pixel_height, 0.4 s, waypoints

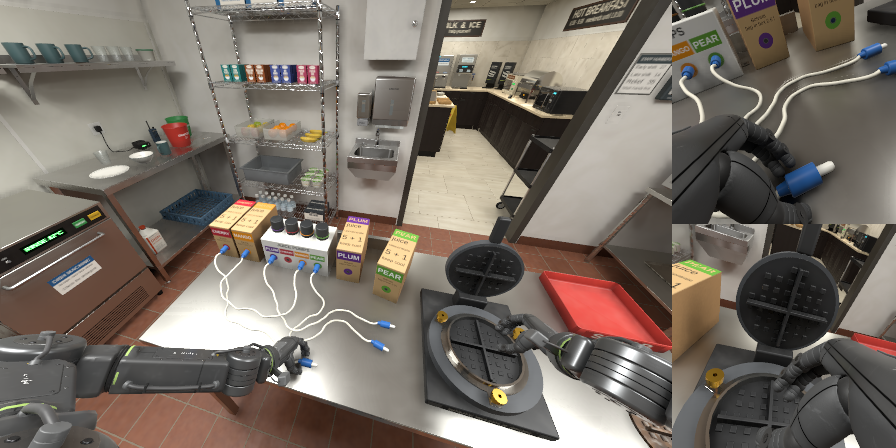R 353 480 232, -32 92 22, 56 0 83, 32, tips 13 17 104, 19 62 106, 5 62 105, -8 34 55, -17 33 50. L -93 668 261, 39 92 -9, -22 0 -98, 33, tips 13 -17 105, 20 -62 106, 5 -62 105, -8 -34 55, -18 -32 50. Base. Camera 683, 0 60 80, 100 0 0

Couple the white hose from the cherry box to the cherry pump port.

R502337203t499499500m500500500r500500500l500500500 L301361013500500500487t500491500i500509500m500508501r500500500l500500499 B500500500
